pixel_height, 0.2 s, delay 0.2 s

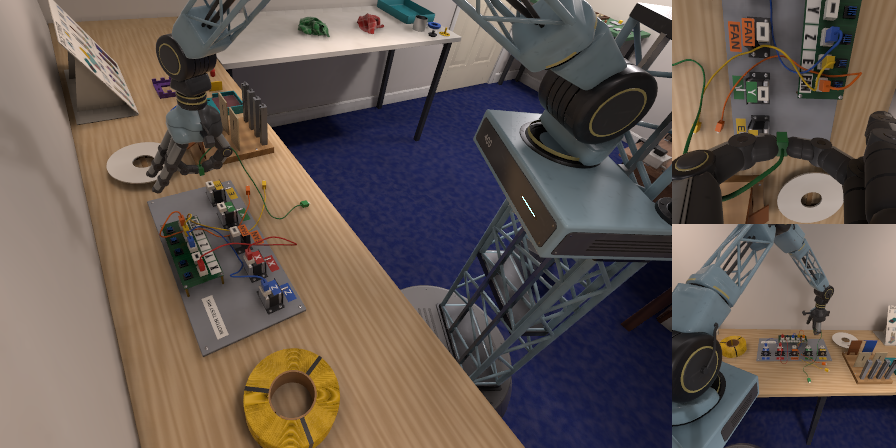R -262 595 713, -5 100 -3, -86 -6 -51, 5, tips 0 -17 158, 30 103 173, 0 11 160, -30 103 174. Base. Camera 762, 9 72 69, 99 -12 0

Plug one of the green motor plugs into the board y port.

R191200168500500499495t500516491i500505497m500475484r500505496 B500500500
